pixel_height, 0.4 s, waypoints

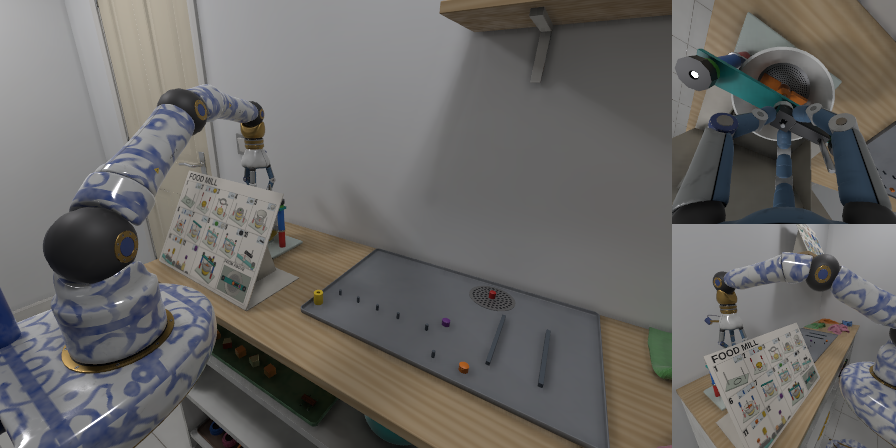R -257 319 1044, 0 100 0, 84 0 -55, 23, tips 0 -19 146, 17 10 146, -17 10 146. Base. Camera 504, 0 38 92, 100 0 0

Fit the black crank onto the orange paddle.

R258193182500499500486t500506497i487495493m514495493 B500500500
